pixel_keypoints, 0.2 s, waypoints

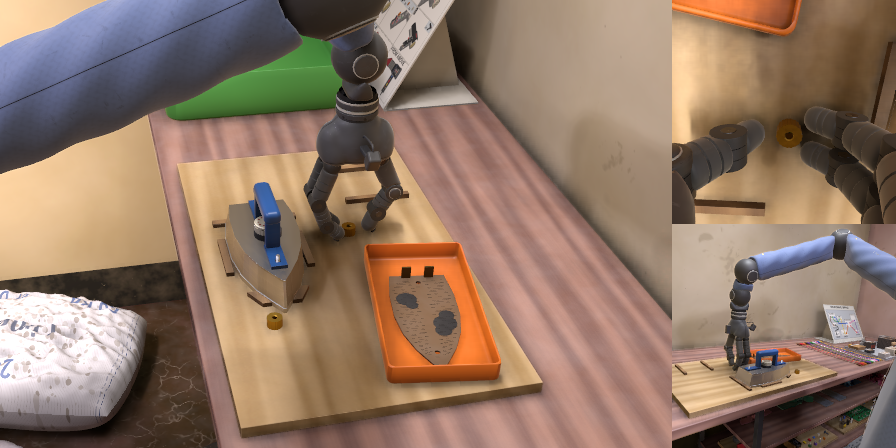R 24 -5 1489, -3 84 54, -97 11 -22, 29, tips 0 -27 177, 15 25 178, -15 25 178. Base. Camera 830, 3 -84 -53

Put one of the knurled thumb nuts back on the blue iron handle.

R518389500527493500502496501t500506499i500496500m500495500 B500500500
